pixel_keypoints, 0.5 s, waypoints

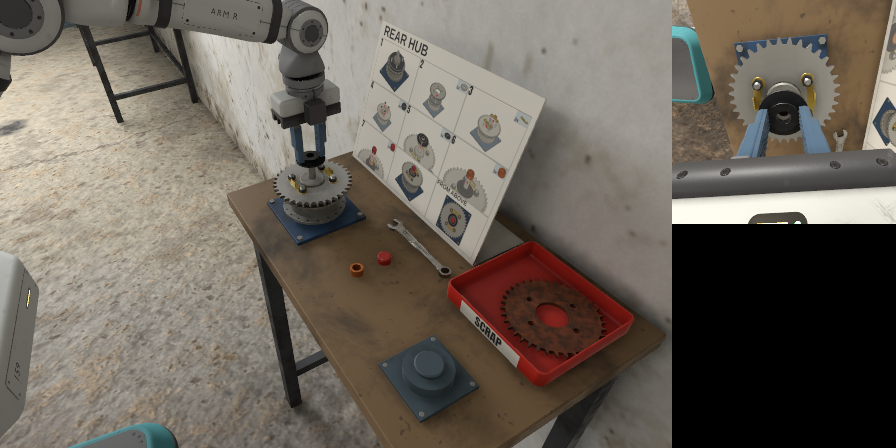R -48 -133 874, 4 76 65, 87 -34 35, 32. Base. Camera 605, -4 -76 -65

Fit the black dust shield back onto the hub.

R469309508469401513479396501 B500500500
